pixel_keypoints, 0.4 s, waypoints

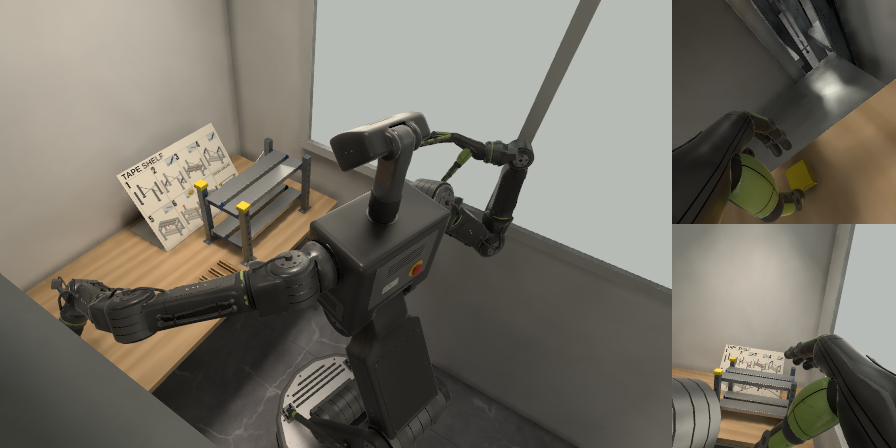R 270 -173 1109, -81 50 32, -53 -85 -2, 96, tips 15 -12 123, 21 106 124, 4 106 125, -13 107 122, -28 104 102. L -706 358 1053, -8 73 68, 58 -53 62, 47, tips 15 -16 124, 24 -78 125, 7 -78 125, -10 -40 66, -22 -39 60. Base. Camera 1863, 8 -72 -69

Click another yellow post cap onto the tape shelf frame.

R635369500t500500500i500500500 L219669517250690518223720513t500500500i500500500m500500500r500500500l500500500 B500500500
